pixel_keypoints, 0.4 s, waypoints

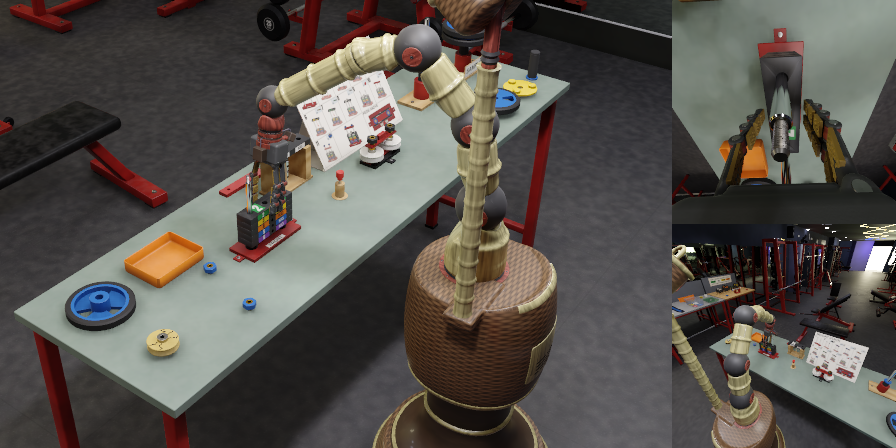R -188 -61 2436, -10 89 45, 80 34 -49, 64. Base. Camera 1463, 1 -82 -57

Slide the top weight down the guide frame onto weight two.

R439369496422425496449441494
